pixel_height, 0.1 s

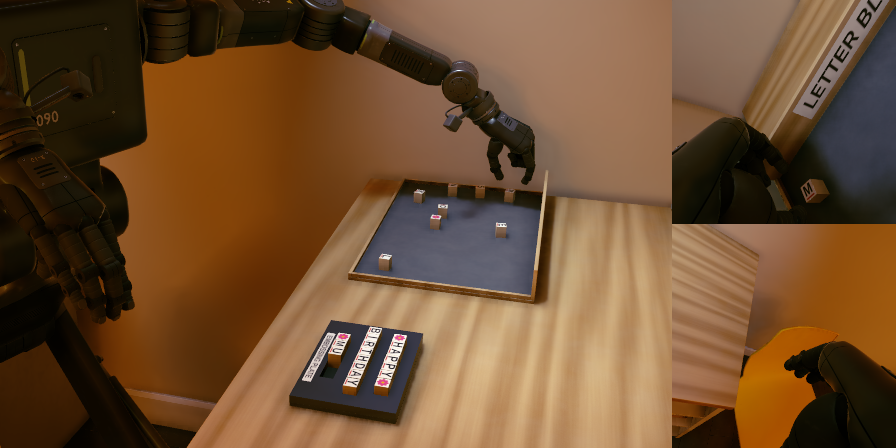R -251 374 697, 0 100 0, 81 0 -59, 96, tips 15 -12 123, 21 106 124, 4 106 125, -13 107 122, -28 104 102. L 353 560 1496, 15 95 27, -89 0 46, 22, tips 15 -21 124, 15 -72 125, 6 -44 74, -10 -40 66, -22 -39 60. Base. Camera 619, 0 41 91, 100 0 0

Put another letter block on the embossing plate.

R081283245 L510183042500499500493t500495500i500504500m500500500r500500500l500500500 B500500500
